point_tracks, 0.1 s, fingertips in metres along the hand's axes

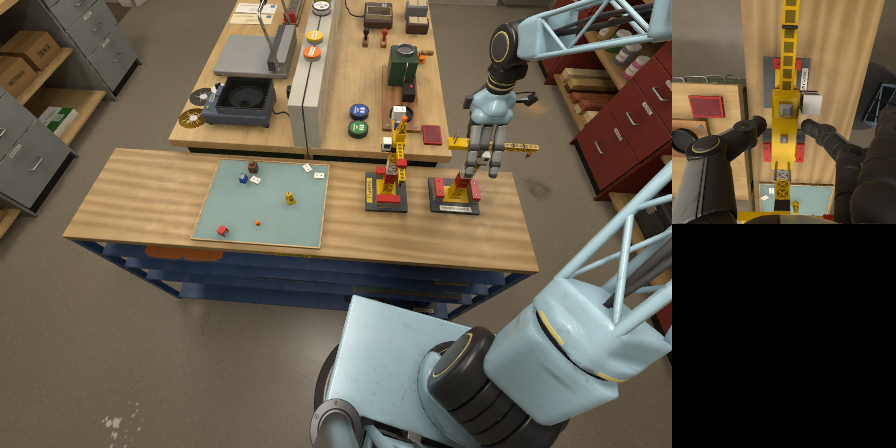R 396 -236 825, 9 48 87, -10 88 -47, 47, tips 0 -36 176, 30 122 160, 0 34 178, -30 121 160. Base. Camera 1698, 0 -49 -87
0: (488.6, 106.1, 0.721)
1: (471.3, 132.5, 0.841)
2: (474.4, 149.7, 0.810)
3 thumb: (0.000, -0.036, 0.176)
4 index: (0.030, 0.122, 0.160)
5 middle: (0.000, 0.034, 0.178)
6 ring: (-0.030, 0.121, 0.160)
base: (0.000, 0.000, 0.000)

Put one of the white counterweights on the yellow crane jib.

0: (490.0, 102.5, 0.712)
1: (472.3, 129.7, 0.832)
2: (475.4, 147.0, 0.801)
3 thumb: (0.000, -0.037, 0.176)
4 index: (0.030, 0.124, 0.158)
6 ring: (-0.030, 0.124, 0.157)
